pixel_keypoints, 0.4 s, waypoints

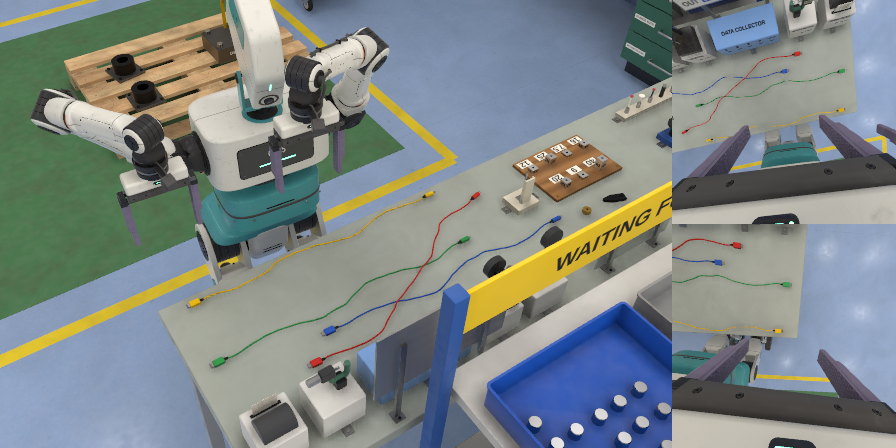R -368 8 1535, 1 70 71, -89 33 -31, 128. L -58 -105 1528, 1 70 71, -89 33 -31, 128. Base. Camera 1412, -1 -70 -71

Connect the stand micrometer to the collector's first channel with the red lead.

R322444500364488500299521500 L470361500441443500502411500 B500500570
